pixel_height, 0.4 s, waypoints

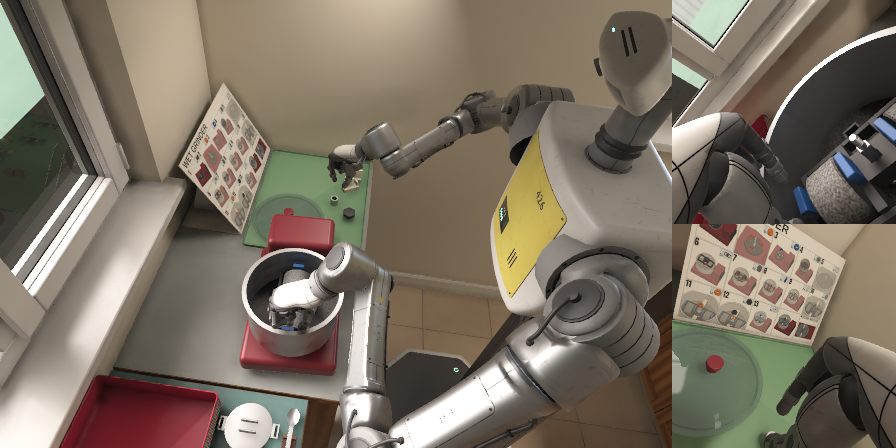R 85 913 954, 0 100 -3, -74 2 67, 10, tips 15 32 134, 17 70 136, 7 48 80, -11 43 72. L -31 887 465, -2 98 -21, 100 1 -6, 22, tips 14 -24 134, 17 -77 135, 7 -47 80, -11 -44 71. Base. Camera 1101, 6 76 65, 100 -8 0

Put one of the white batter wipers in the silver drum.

R350169108504543501501t500500500i500501500m500500499r500500500 L289323213500500500500t500500500i500500500m500500499r500500500 B500500500
